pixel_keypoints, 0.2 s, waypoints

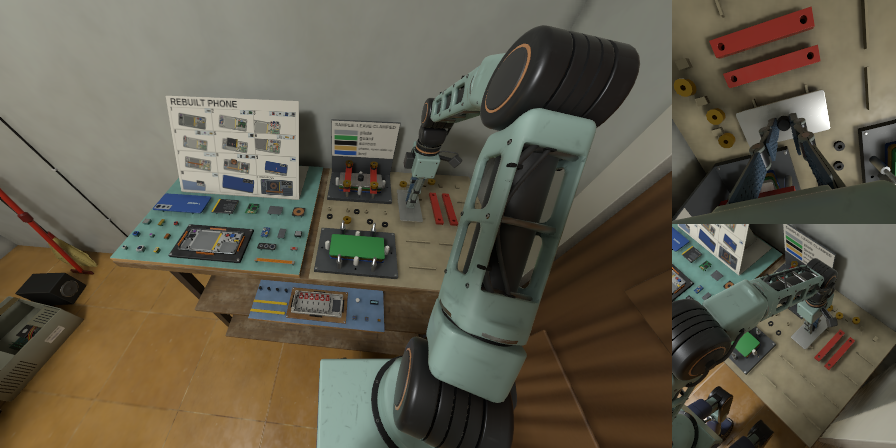R 247 -81 779, 0 66 75, -11 75 -66, 21. Base. Head 0 49. Camera 559, 0 -66 -75

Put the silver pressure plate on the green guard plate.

R585406471575450465575456483 B500500500
